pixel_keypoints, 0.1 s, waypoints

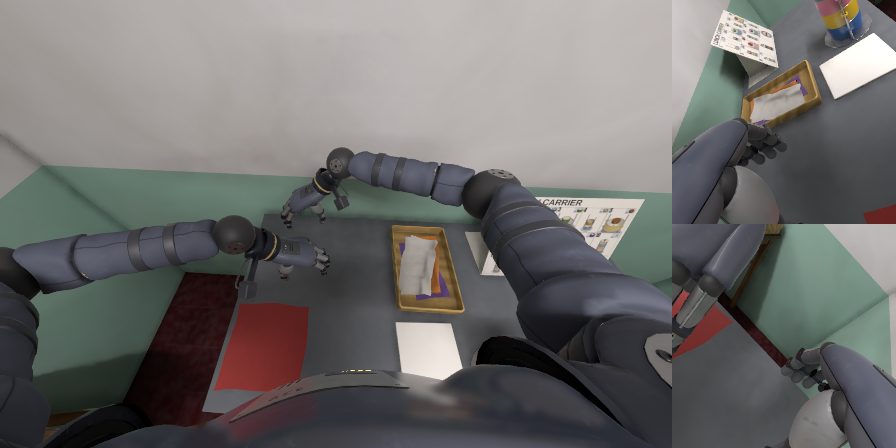R -90 -3 669, -2 59 81, -98 14 -12, 80, tips 15 -1 124, 21 94 126, 4 94 125, -13 95 122, -27 92 108. L -80 128 576, 2 58 81, -98 16 -9, 80, tips 15 1 124, 21 -94 125, 4 -95 125, -13 -95 122, -28 -96 107. Base. Head -9 54. Camera 785, 0 -58 -81

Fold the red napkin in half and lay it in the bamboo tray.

R456481510477514507448521510t500500500i500499499m500500500r500500500l499503499 L451568509442601508477591507t500500500i500501500m500501500r500500500l500500500 B500500500 E500499
